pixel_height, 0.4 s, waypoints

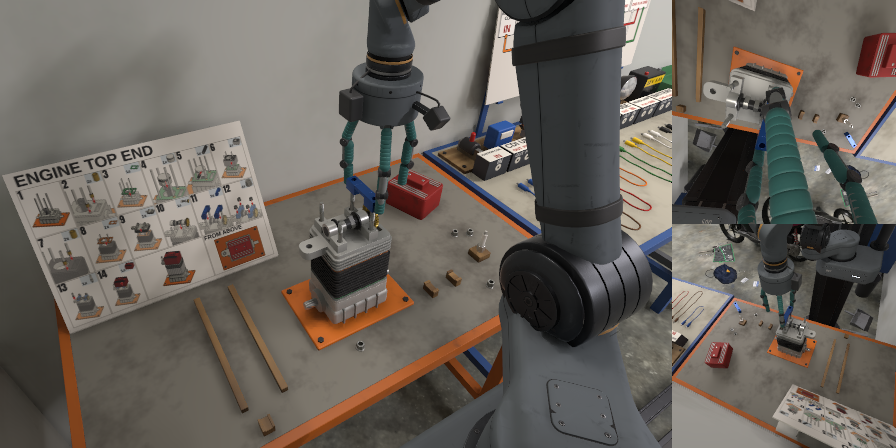R 77 426 600, 0 100 0, -1 0 100, 92. Base. Camera 684, 1 65 76, 100 -2 0

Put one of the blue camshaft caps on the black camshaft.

R374192248501501498491 B500500500
